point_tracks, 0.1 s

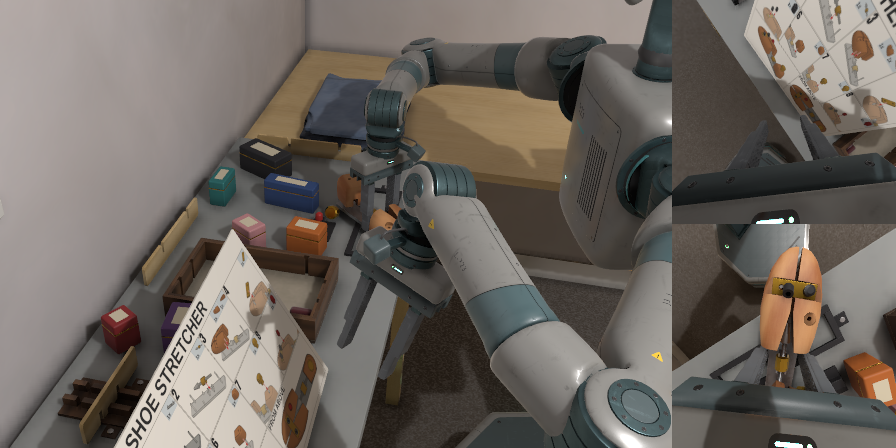R 90 -7 1599, -2 83 55, -80 32 -51, 52. L 42 175 1028, -31 82 48, -76 -52 39, 60. Base. Camera 905, 2 -83 -55
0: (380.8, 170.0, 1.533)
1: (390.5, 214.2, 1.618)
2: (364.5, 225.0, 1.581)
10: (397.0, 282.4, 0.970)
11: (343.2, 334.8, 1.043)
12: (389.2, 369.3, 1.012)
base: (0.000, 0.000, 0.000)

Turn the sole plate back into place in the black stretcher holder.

0: (380.6, 168.9, 1.532)
1: (388.9, 214.0, 1.614)
2: (365.9, 223.0, 1.583)
10: (397.1, 282.6, 0.970)
11: (343.2, 335.1, 1.043)
12: (389.3, 369.5, 1.012)
